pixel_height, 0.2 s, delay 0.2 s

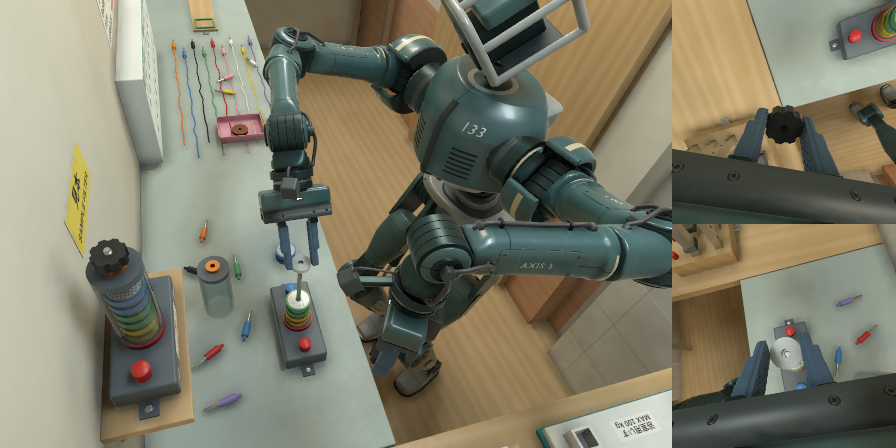R -3 625 474, 16 80 -58, -96 0 -27, 33. L 121 599 296, -14 98 -14, 27 17 95, 35. Base. Camera 856, 7 74 66, 100 -9 0

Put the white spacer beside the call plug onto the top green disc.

R299262222500500500494 L383353256500500500465 B500500500
